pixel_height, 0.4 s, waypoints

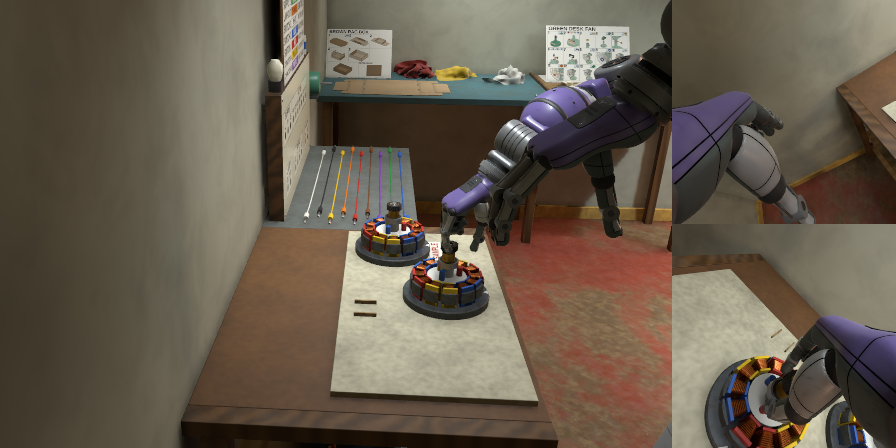R 247 549 1179, -1 100 0, -97 -1 -25, 21, tips 17 22 124, 15 74 125, 6 44 74, -10 41 66. L 225 269 627, 0 100 0, 100 0 0, 96, tips 15 12 123, 21 -106 124, 4 -106 125, -13 -107 122. Base. Camera 684, 0 39 92, 100 -1 0

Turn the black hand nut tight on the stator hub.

R446237134500500500501t498499500i500498500m500500500r500500500 L554225415500500500500
